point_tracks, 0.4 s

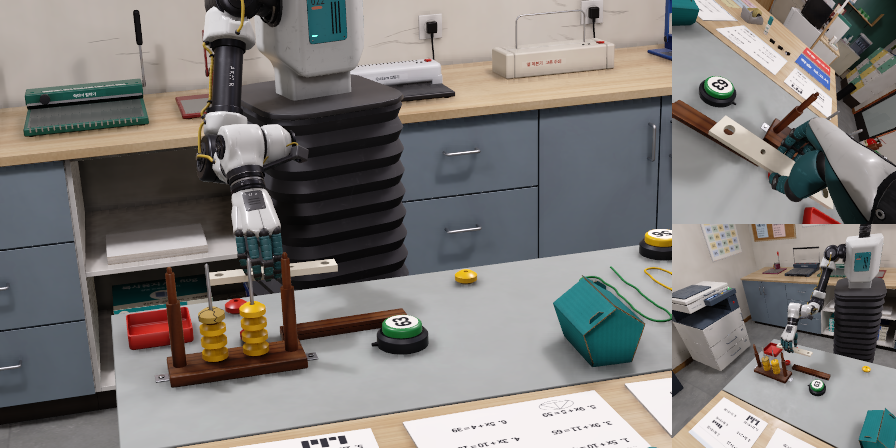R -109 76 1903, 10 94 32, 23 29 -93, 27, tips 16 24 124, 21 66 125, 4 66 125, -13 65 121, -28 62 109. Base. Camera 1590, -6 -95 -32
0: (262.1, 201.0, 1.865)
1: (268.4, 263.5, 1.925)
2: (273.2, 272.6, 1.881)
3: (0.016, 0.024, 0.124)
4: (0.021, 0.066, 0.125)
5: (0.004, 0.066, 0.125)
6: (-0.013, 0.065, 0.121)
7: (-0.028, 0.062, 0.109)
base: (0.000, 0.000, 0.000)

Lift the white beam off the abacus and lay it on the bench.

0: (279.5, 233.3, 1.937)
1: (285.8, 293.9, 1.991)
2: (289.3, 300.3, 1.961)
3: (0.015, 0.045, 0.118)
4: (0.021, 0.053, 0.121)
5: (0.004, 0.060, 0.123)
6: (-0.013, 0.062, 0.120)
